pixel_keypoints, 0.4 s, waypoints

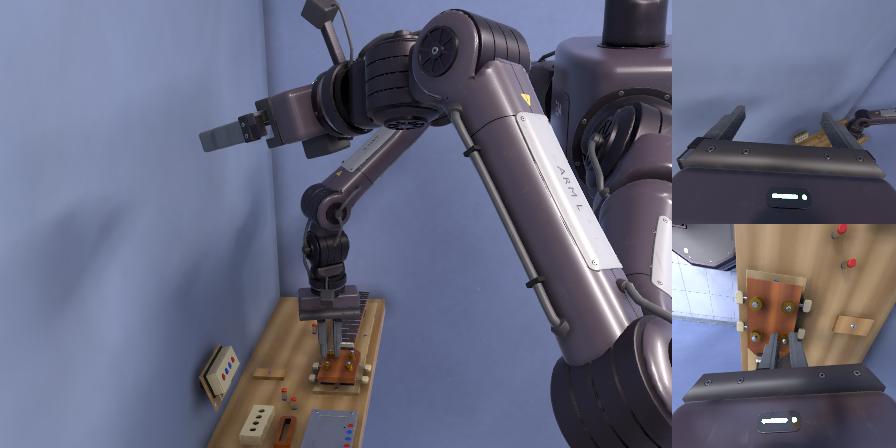R -11 237 1495, 3 95 32, -100 6 -7, 14. L -86 -103 842, -70 10 70, 65 -30 69, 110. Base. Camera 1592, -3 -95 -31

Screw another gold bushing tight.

R491599500500687495486684504 L497320500460336500372376500 B500500500
